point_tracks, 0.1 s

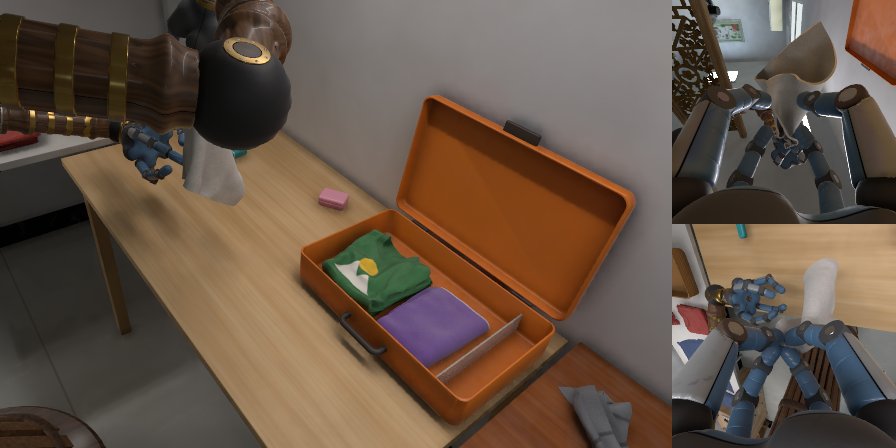R -268 -277 1013, -32 55 77, -16 77 -62, 5, tips 0 -14 174, 14 0 174, -5 11 173, -13 -4 173. L -372 -158 1193, 69 34 -63, 54 34 77, 50, tips 0 35 179, 35 0 179, 0 -34 179, -35 0 179. Base. Camera 850, 8 -79 -61
0: (205.7, 28.7, 0.921)
1: (199.6, 76.7, 1.021)
2: (195.3, 84.4, 1.005)
3: (0.000, -0.014, 0.174)
4: (0.014, 0.000, 0.174)
5: (-0.005, 0.011, 0.173)
6: (-0.013, -0.004, 0.173)
10: (148.4, 141.3, 1.269)
11: (184.3, 160.6, 1.219)
12: (160.6, 147.1, 1.166)
13: (0.000, 0.035, 0.179)
14: (0.035, 0.000, 0.179)
15: (0.000, -0.034, 0.179)
16: (-0.035, 0.000, 0.179)
base: (0.000, 0.000, 0.000)

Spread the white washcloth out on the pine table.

0: (209.5, 34.3, 0.915)
1: (200.3, 77.9, 1.017)
2: (196.3, 84.4, 1.005)
3: (0.000, -0.002, 0.166)
4: (-0.007, 0.000, 0.159)
5: (0.000, -0.010, 0.159)
6: (0.007, 0.000, 0.159)
15: (0.000, -0.035, 0.179)
